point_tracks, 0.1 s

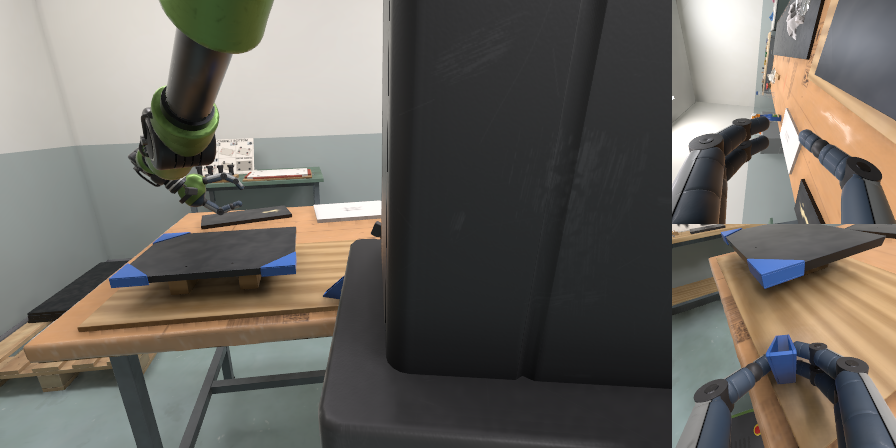R 30 125 656, -76 47 45, 34 -30 89, 16, tips 0 -17 144, 12 16 146, -12 16 146. L -280 -82 911, 94 8 32, -15 97 18, 31, tips 0 25 145, 12 -24 146, -12 -23 146. Base. Camera 367, -3 -95 -31
0: (399.7, 259.2, 0.603)
1: (347.1, 288.0, 0.640)
2: (352.3, 279.7, 0.672)
3: (0.000, -0.017, 0.144)
4: (0.012, 0.016, 0.146)
5: (-0.012, 0.016, 0.146)
10: (190.8, 189.0, 0.873)
11: (235.9, 202.9, 0.916)
12: (237.5, 185.0, 0.907)
13: (0.000, 0.025, 0.145)
14: (0.012, -0.024, 0.146)
15: (-0.012, -0.023, 0.146)
base: (0.000, 0.000, 0.000)

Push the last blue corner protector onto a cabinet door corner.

0: (402.1, 247.9, 0.594)
1: (349.8, 276.1, 0.638)
2: (352.9, 271.3, 0.658)
3: (0.000, -0.003, 0.139)
4: (0.012, 0.003, 0.141)
5: (-0.012, 0.003, 0.141)
10: (190.8, 189.2, 0.874)
11: (235.8, 203.0, 0.916)
12: (237.5, 185.1, 0.907)
13: (0.000, 0.024, 0.145)
